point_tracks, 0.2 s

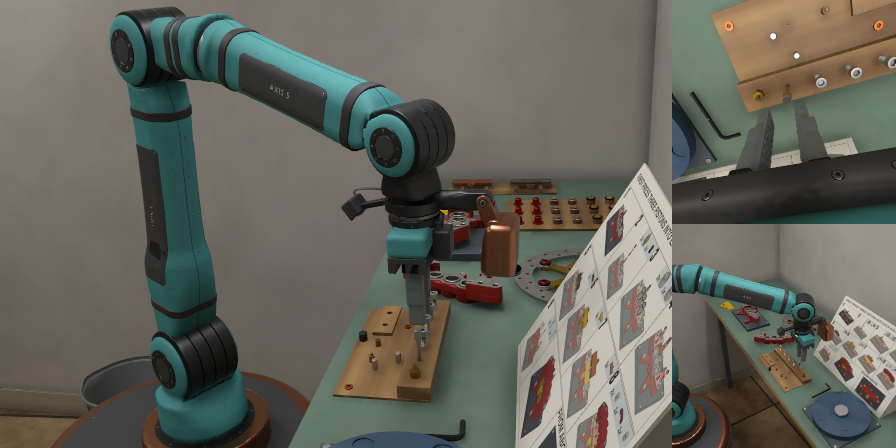R 108 110 902, 9 94 33, 31 -34 89, 22. Camera 505, -9 -94 -32
0: (413.7, 220.4, 0.863)
1: (415.5, 316.1, 0.883)
2: (422.2, 301.2, 0.921)

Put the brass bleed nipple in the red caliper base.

0: (407.8, 250.0, 0.844)
1: (410.1, 347.3, 0.864)
2: (415.3, 330.9, 0.902)
